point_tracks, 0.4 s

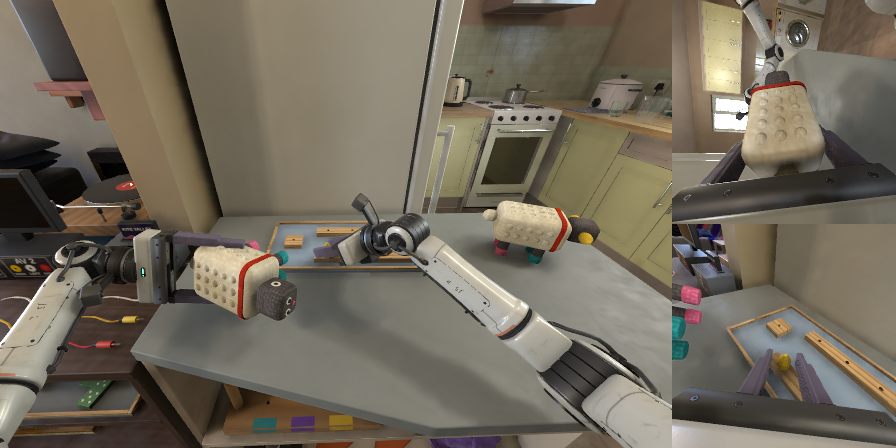R -25 61 665, -58 17 79, 70 -38 60, 42. L -193 91 506, 98 9 18, -14 95 28, 102. Base. Camera 453, 0 -84 -54
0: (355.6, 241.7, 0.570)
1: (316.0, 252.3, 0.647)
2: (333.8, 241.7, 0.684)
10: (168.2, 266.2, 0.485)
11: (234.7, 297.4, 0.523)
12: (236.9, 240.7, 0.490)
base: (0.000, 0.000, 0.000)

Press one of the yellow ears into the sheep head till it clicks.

0: (355.6, 241.7, 0.570)
1: (322.0, 248.7, 0.658)
2: (328.4, 244.9, 0.672)
10: (168.1, 266.2, 0.484)
11: (234.8, 295.2, 0.522)
12: (236.8, 243.0, 0.491)
